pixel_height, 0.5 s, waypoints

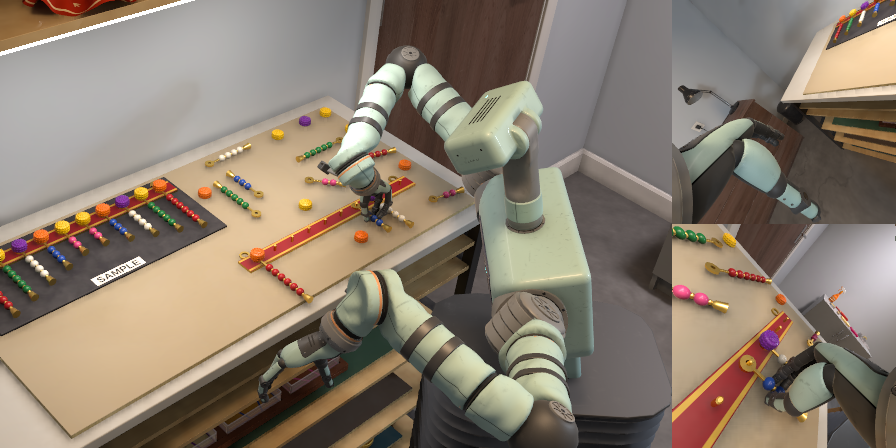R 187 1204 1598, 0 100 0, 75 0 66, 13, tips 14 24 105, 19 49 107, 4 50 106. L 35 1046 951, 0 100 0, 96 0 27, 81, tips 13 10 103, 18 -89 104, 3 -90 105. Base. Camera 1227, 5 61 79, 100 -9 0

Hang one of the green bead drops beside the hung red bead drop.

R371204050500500500522t499490500i499514499m500513500 L296386181 B500500500
